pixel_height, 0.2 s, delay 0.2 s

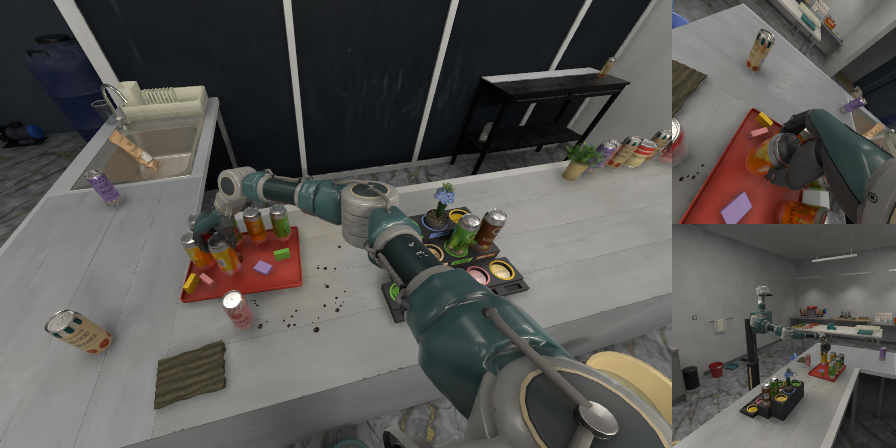R -321 558 450, 0 100 0, -100 0 -10, 51, tips 15 13 124, 24 78 126, 6 79 126, -10 40 60, -21 39 54. Base. Head -28 46. Camera 718, 0 72 69, 100 0 0

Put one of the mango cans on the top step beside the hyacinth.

R206221256500534500485t501523496i499490498m500489497r500502496l500501498 B500500500 E499500
